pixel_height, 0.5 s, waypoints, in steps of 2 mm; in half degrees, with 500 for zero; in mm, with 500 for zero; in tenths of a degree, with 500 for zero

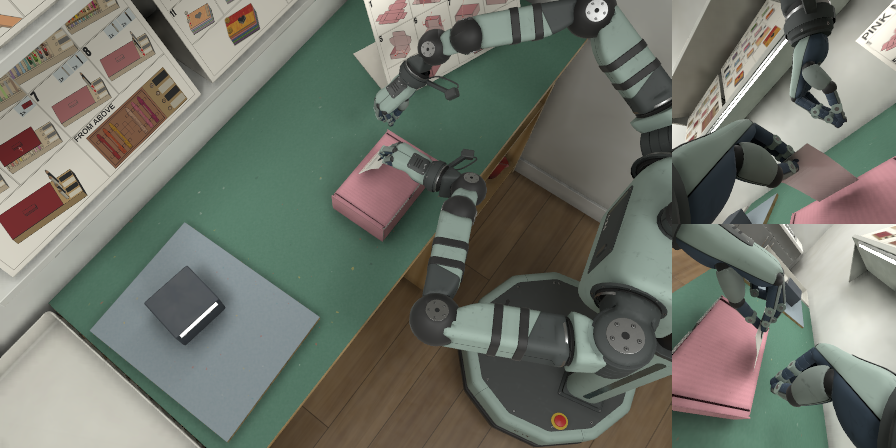R 74 1152 750, -1 100 0, -89 -1 -45, 0, tips 11 37 103, 16 42 105, 3 40 104, -10 42 102. L 62 1148 662, -55 70 45, 66 70 -28, 0, tips 11 -33 103, 19 -40 105, 5 -43 105, -9 -36 46. Base. Camera 2119, -4 92 40, 100 4 0

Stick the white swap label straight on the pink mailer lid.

R388126479t501499499i501498499m501501500r500500500 L395166471502500502500t504487495i498508496m499507497r500500500 B500500500
